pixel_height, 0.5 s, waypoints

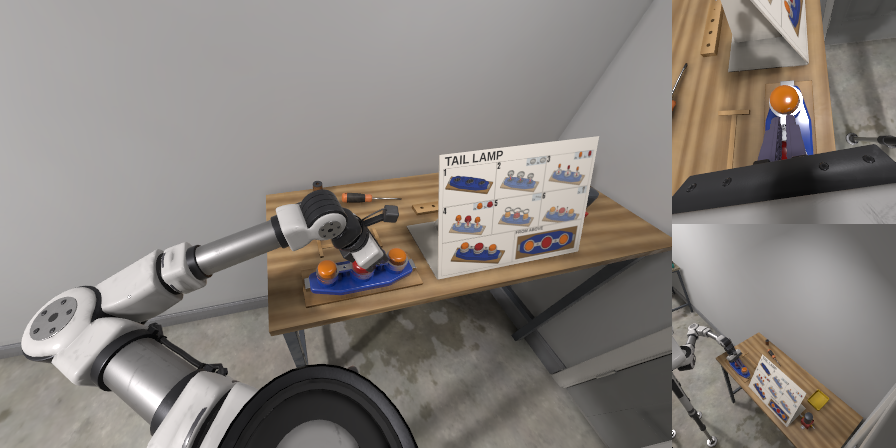R 105 449 340, 56 79 23, 38 0 -93, 8. Base. Camera 534, 0 71 70, 100 0 0

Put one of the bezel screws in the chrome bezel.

R380255081500500500492 B500500500
